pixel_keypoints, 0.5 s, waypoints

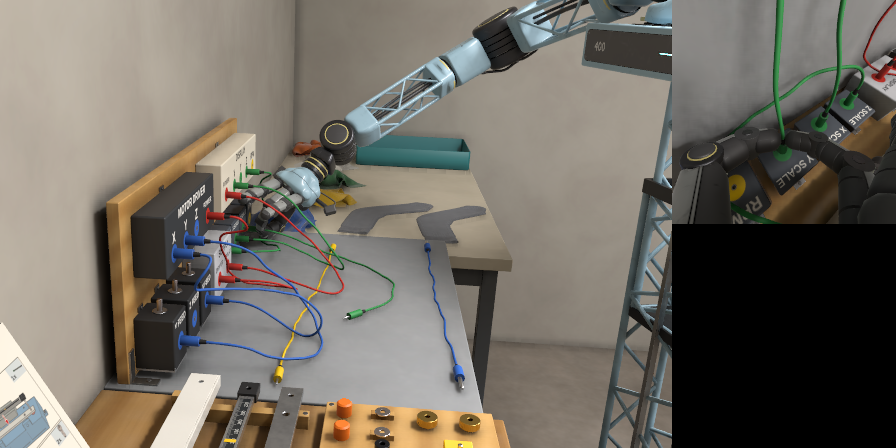R -168 17 1545, -63 74 -26, -4 -36 -93, 3, tips 0 -16 158, 30 124 157, 0 11 160, -30 123 159. Base. Camera 529, 4 -95 -30

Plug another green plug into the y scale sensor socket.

R451451501417512499416508503t500523483i500486511m500465471r500486510
